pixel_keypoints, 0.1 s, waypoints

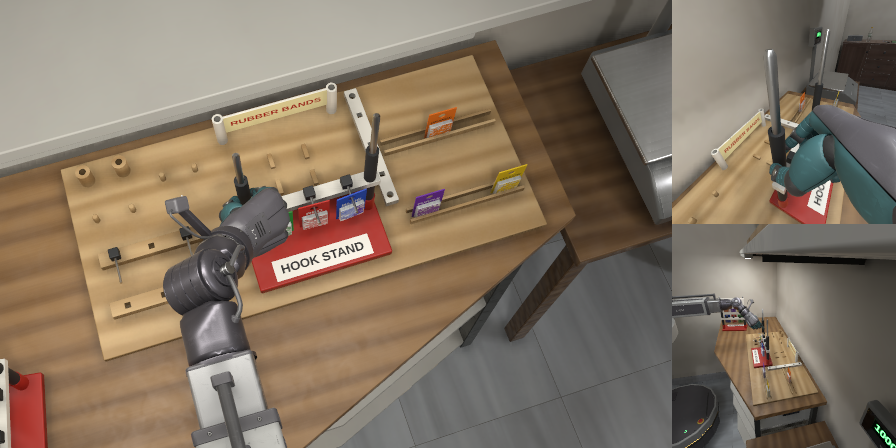R -129 -37 1226, -30 -23 92, 88 -43 18, 0, tips 15 33 122, 16 62 122, 7 32 73, -8 29 65, -17 31 58. Camera 1324, 1 -37 -93

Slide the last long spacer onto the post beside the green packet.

R429496516404472515416463515t502512496i502489497m500500499r500500498l501500501
